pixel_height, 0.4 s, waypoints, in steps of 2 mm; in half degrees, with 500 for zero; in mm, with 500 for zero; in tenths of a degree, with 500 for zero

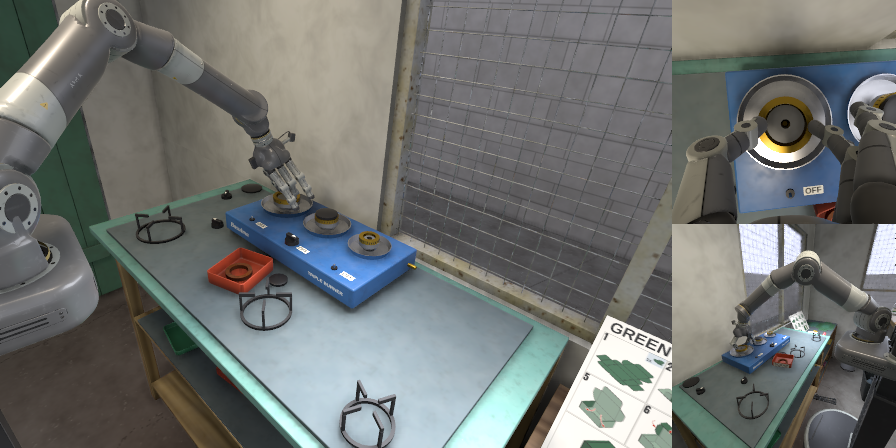R -138 509 1146, 31 93 21, 63 -3 -78, 56, tips 0 -35 176, 30 95 176, 0 44 178, -30 96 176. Base. Camera 1515, 2 48 88, 100 -5 0

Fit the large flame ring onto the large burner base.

R285188503500500500485t500511497i500500500m500481496r500501500 B500500500
